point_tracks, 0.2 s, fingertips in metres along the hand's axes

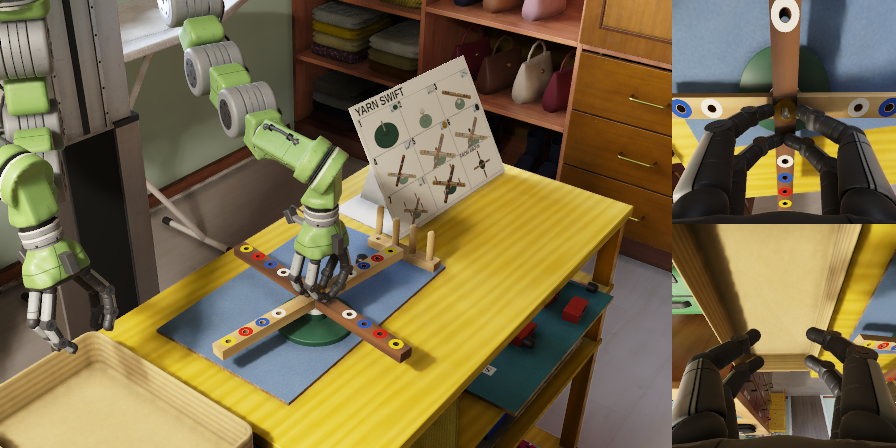R -381 163 1290, 27 91 32, 61 -41 68, 50, tips 18 -33 146, 18 33 147, -18 33 147, -18 -33 147. L -25 119 1520, 0 85 53, 74 -35 57, 21, tips 19 19 146, 18 -18 146, -18 -7 142, -18 7 142. Base. Camera 987, 1 -85 -53
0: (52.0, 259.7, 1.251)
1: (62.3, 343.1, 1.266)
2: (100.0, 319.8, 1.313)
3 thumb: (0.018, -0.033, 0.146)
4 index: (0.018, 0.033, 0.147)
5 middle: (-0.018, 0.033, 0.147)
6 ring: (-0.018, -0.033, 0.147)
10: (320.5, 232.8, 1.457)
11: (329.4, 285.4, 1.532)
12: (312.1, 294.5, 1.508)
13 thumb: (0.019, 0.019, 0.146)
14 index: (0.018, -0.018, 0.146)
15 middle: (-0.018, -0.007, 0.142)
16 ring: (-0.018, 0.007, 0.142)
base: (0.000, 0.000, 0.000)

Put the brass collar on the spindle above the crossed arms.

0: (52.0, 259.7, 1.251)
1: (62.3, 343.0, 1.266)
2: (99.9, 319.9, 1.313)
10: (320.4, 232.7, 1.457)
11: (329.6, 285.1, 1.532)
12: (311.8, 294.6, 1.508)
13 thumb: (0.019, 0.020, 0.146)
14 index: (0.018, -0.019, 0.146)
15 middle: (-0.018, -0.008, 0.142)
16 ring: (-0.018, 0.009, 0.142)
